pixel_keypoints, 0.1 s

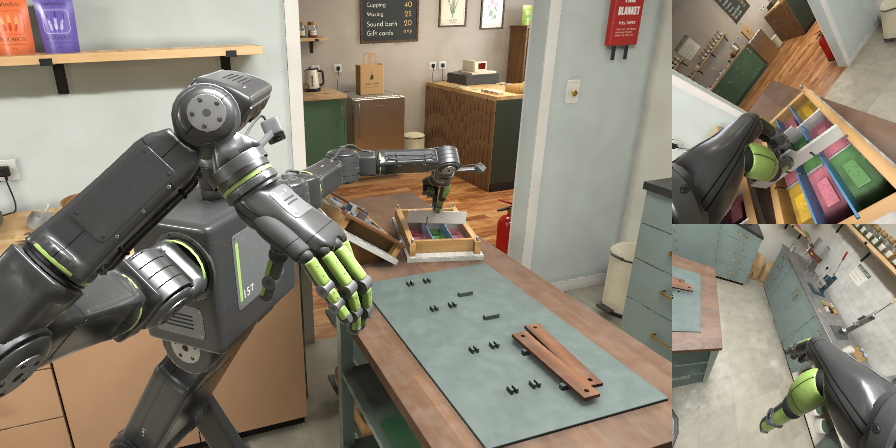R -26 86 583, 3 93 37, 92 12 -38, 96, tips 15 -12 123, 21 106 124, 4 106 125, -13 107 122, -28 104 102. L 320 -50 1655, -5 89 45, -4 45 -89, 0, tips 15 -39 124, 23 -53 125, 6 -53 125, -10 -43 56, -22 -42 51. Base. Camera 687, -3 -93 -36

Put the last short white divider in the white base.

R471461500t500500500 L605423501601479501600475501t501480492i498509496m499509495r500500500l500500500 B500500500
